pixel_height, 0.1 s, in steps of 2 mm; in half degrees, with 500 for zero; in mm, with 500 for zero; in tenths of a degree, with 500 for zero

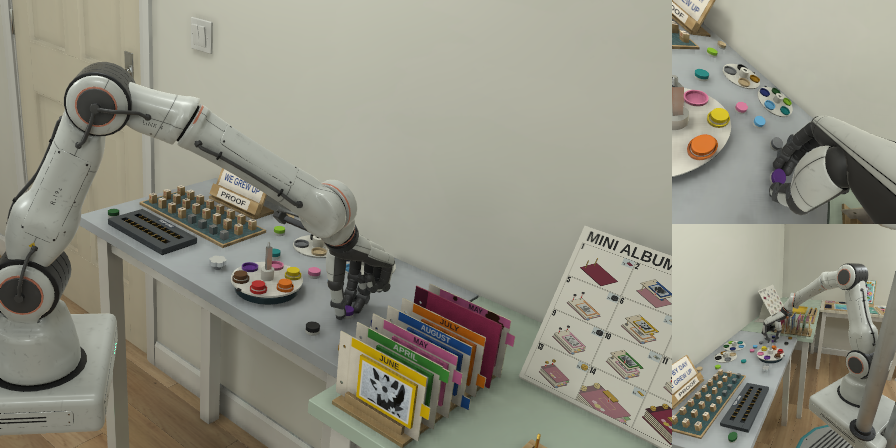R 86 771 1345, 0 100 -1, 58 0 82, 22, tips 21 43 177, 34 86 179, 9 87 179, -14 57 94, -30 55 85. Base. Camera 1595, 3 40 91, 100 -8 0

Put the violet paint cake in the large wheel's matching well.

R346303413500500500485t501508498i499498499m500496498r500500498l500501498
